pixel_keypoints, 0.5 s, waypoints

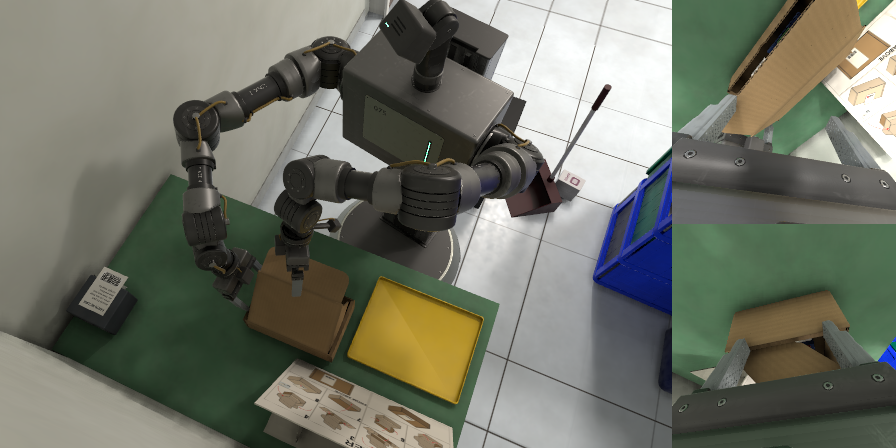R -214 169 1276, 35 53 77, 39 -83 40, 90. L -96 105 1138, -10 64 76, 13 76 -63, 110. Base. Camera 1310, -1 -44 -90

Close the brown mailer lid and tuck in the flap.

R394567510408626509427570509 L474490553465579500458539521 B500500500
